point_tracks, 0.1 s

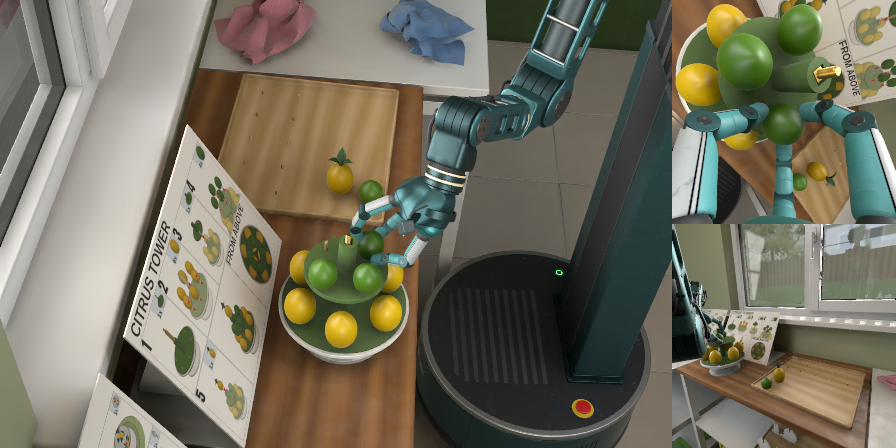R 56 29 1522, -66 50 56, -35 -86 36, 36, tips 0 -26 151, 22 13 151, -24 14 151. Base. Camera 1320, 4 -68 -74
0: (425.9, 202.1, 1.455)
1: (377.7, 257.6, 1.512)
2: (364.4, 226.0, 1.532)
3: (0.000, -0.026, 0.151)
4: (0.022, 0.013, 0.151)
5: (-0.024, 0.014, 0.151)
base: (0.000, 0.000, 0.000)

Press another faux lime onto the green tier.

0: (423.3, 206.8, 1.464)
1: (375.7, 258.4, 1.526)
2: (365.5, 235.4, 1.540)
3: (0.000, 0.005, 0.134)
4: (-0.014, -0.008, 0.126)
5: (0.013, -0.011, 0.122)
